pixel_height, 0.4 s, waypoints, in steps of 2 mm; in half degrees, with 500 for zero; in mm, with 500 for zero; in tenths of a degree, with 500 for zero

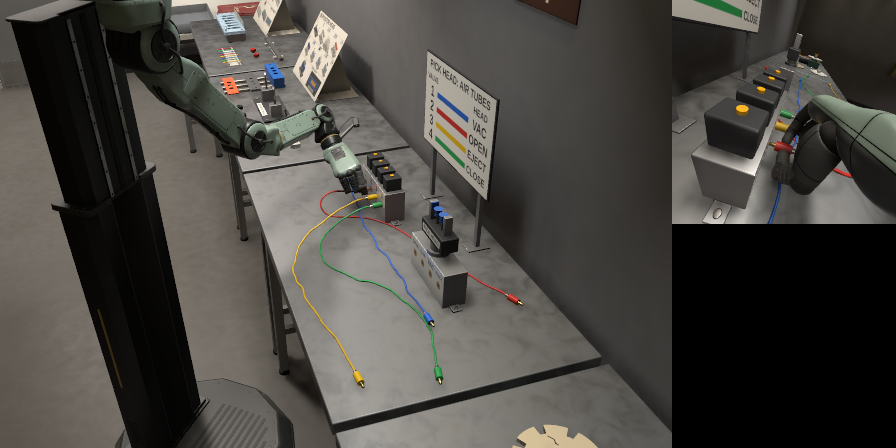R 47 940 1668, 36 93 -9, 19 -16 -97, 4, tips 22 39 129, 24 69 131, 8 54 77, -13 52 68. Base. Camera 1862, -2 53 85, 100 4 0

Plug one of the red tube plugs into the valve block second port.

R363192461500500500497t502514493i502487493m500500501r500500500 B500500500
